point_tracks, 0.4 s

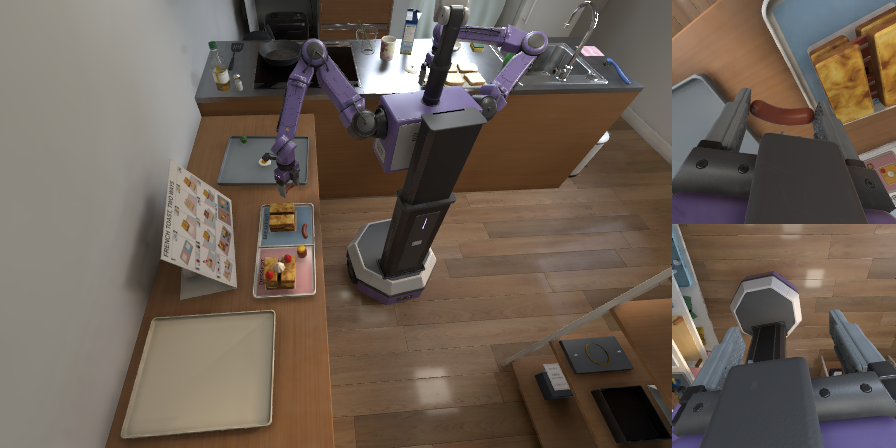R 440 -661 1460, -2 60 80, 97 -19 17, 94. L -189 -145 1287, -2 59 80, -58 65 -50, 69. Base. Camera 1044, 2 -60 -80
0: (437.7, 53.1, 1.364)
1: (418.9, 81.2, 1.451)
2: (441.6, 78.4, 1.470)
10: (285.4, 165.4, 1.191)
11: (281.3, 193.9, 1.265)
12: (295.5, 180.8, 1.309)
base: (0.000, 0.000, 0.000)

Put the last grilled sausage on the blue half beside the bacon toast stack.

0: (437.7, 53.0, 1.364)
1: (418.9, 81.2, 1.451)
2: (441.6, 78.4, 1.470)
10: (294.0, 173.0, 1.168)
11: (293.1, 202.9, 1.238)
12: (299.6, 187.0, 1.289)
